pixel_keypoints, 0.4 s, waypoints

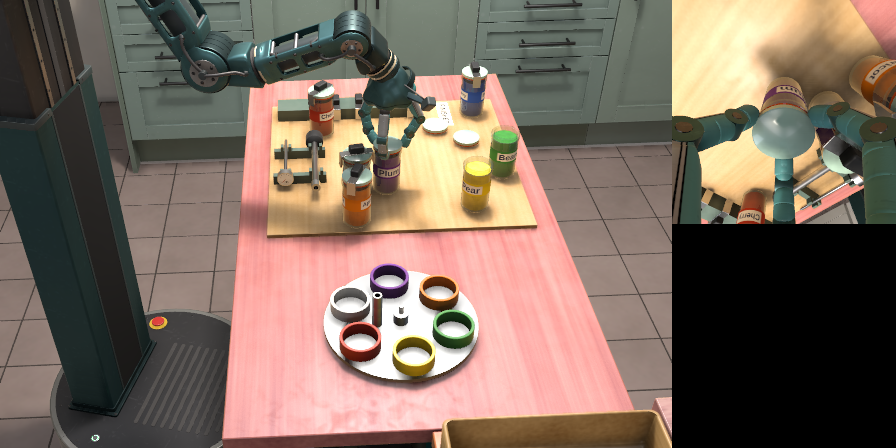R 98 -153 1574, 1 79 61, -96 18 -21, 49, tips 0 -33 152, 28 16 152, -29 17 152. Base. Camera 962, -2 -79 -61

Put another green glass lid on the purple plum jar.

R552296500568374501532384500t500497500i502502500m498502500 B500500500
